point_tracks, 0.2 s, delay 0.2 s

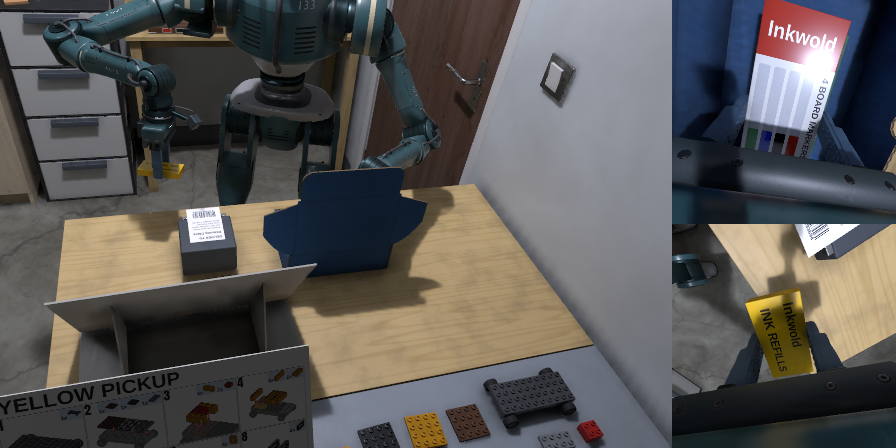R -407 -131 1264, -12 84 53, 0 53 -85, 48. L 11 42 1315, -36 74 57, -27 -66 70, 76. Base. Camera 926, 12 -74 -66
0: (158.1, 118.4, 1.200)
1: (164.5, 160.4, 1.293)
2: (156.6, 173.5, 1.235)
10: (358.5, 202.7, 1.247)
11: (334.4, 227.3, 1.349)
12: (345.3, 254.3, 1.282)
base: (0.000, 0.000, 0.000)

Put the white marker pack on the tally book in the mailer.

0: (158.1, 118.4, 1.200)
1: (163.7, 161.7, 1.287)
2: (157.4, 172.1, 1.241)
10: (358.3, 203.0, 1.249)
11: (334.9, 229.4, 1.346)
12: (344.3, 252.7, 1.288)
